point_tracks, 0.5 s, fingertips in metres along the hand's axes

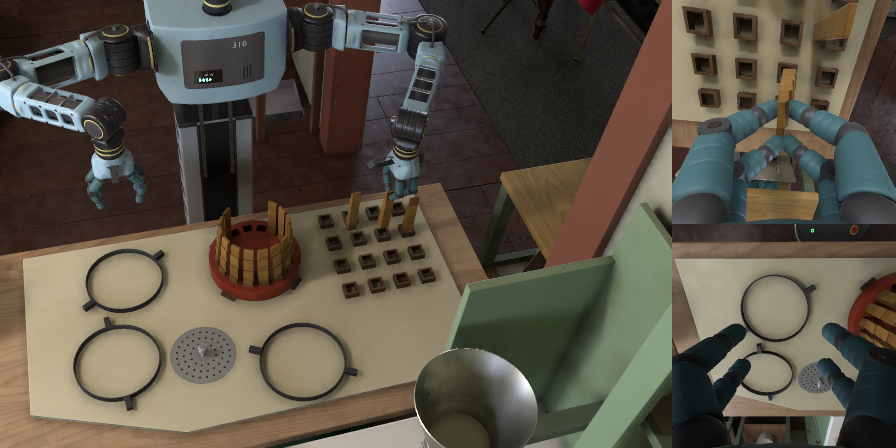R -474 -64 1747, -7 65 76, 96 -17 24, 65, tips 19 -40 131, 19 41 131, -19 41 131, -19 -40 131. L 150 -78 1940, -7 65 76, -37 -72 59, 1, tips 19 8 129, 19 -9 130, -19 -5 130, -19 4 131. Base. Camera 2455, 7 -65 -76
0: (110.2, 154.5, 1.656)
1: (98.1, 196.8, 1.737)
2: (137.6, 190.5, 1.757)
3 thumb: (0.019, -0.040, 0.131)
4 index: (0.019, 0.041, 0.131)
5 middle: (-0.019, 0.041, 0.131)
6 ring: (-0.019, -0.040, 0.131)
10: (403.7, 155.5, 1.850)
11: (395.0, 187.7, 1.947)
12: (398.6, 193.9, 1.934)
13 thumb: (0.019, 0.008, 0.129)
14 index: (0.019, -0.009, 0.130)
15 middle: (-0.019, -0.005, 0.130)
16 ring: (-0.019, 0.004, 0.131)
base: (0.000, 0.000, 0.000)

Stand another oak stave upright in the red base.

0: (110.1, 154.4, 1.656)
1: (98.0, 196.7, 1.737)
2: (137.4, 190.5, 1.757)
4 index: (0.019, 0.040, 0.131)
5 middle: (-0.019, 0.040, 0.131)
10: (383.8, 115.5, 1.753)
11: (375.8, 152.3, 1.848)
12: (379.9, 157.9, 1.837)
13 thumb: (0.019, -0.019, 0.111)
14 index: (0.019, 0.030, 0.098)
15 middle: (-0.019, 0.032, 0.096)
16 ring: (-0.019, -0.036, 0.094)
